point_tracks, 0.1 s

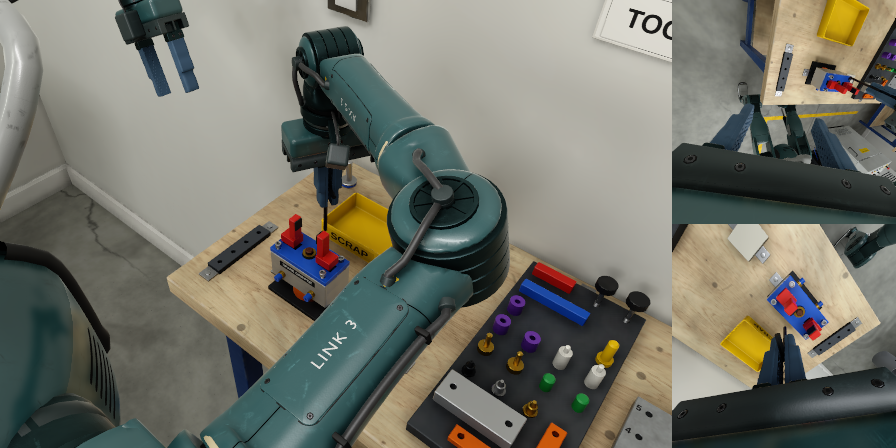R -12 -39 785, -2 71 70, -94 23 -27, 4. L -241 -208 851, 26 89 37, 70 9 -70, 73. Base. Camera 707, 2 -72 -69
0: (327.7, 122.2, 0.701)
1: (334.7, 192.7, 0.789)
2: (318.2, 196.5, 0.782)
10: (143.6, 1.6, 0.806)
11: (190.5, 81.7, 0.818)
12: (159.4, 86.9, 0.884)
base: (0.000, 0.000, 0.000)

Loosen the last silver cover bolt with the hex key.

0: (333.4, 127.2, 0.693)
1: (339.2, 200.9, 0.776)
2: (324.4, 199.6, 0.778)
10: (143.6, 1.7, 0.807)
11: (190.6, 81.8, 0.819)
12: (159.5, 86.9, 0.884)
